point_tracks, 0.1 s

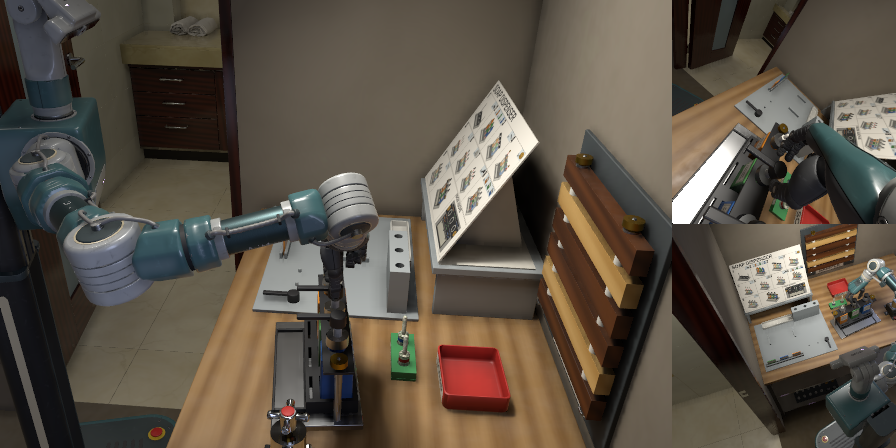R -2 98 1000, 0 88 48, -4 -48 88, 34, tips 15 22 124, 24 71 125, 6 72 125, -10 41 61, -22 40 56. Base. Camera 750, 2 -88 -47
0: (333.2, 218.2, 0.943)
1: (334.1, 291.8, 0.976)
2: (332.9, 273.3, 1.024)
3: (0.015, 0.022, 0.124)
4: (0.024, 0.071, 0.125)
5: (0.006, 0.072, 0.125)
6: (-0.010, 0.041, 0.061)
7: (-0.022, 0.040, 0.056)
base: (0.000, 0.000, 0.000)

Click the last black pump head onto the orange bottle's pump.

0: (333.2, 217.9, 0.943)
1: (334.1, 291.5, 0.976)
2: (332.9, 273.0, 1.024)
4: (0.024, 0.072, 0.125)
5: (0.006, 0.071, 0.125)
6: (-0.010, 0.040, 0.066)
7: (-0.021, 0.039, 0.059)
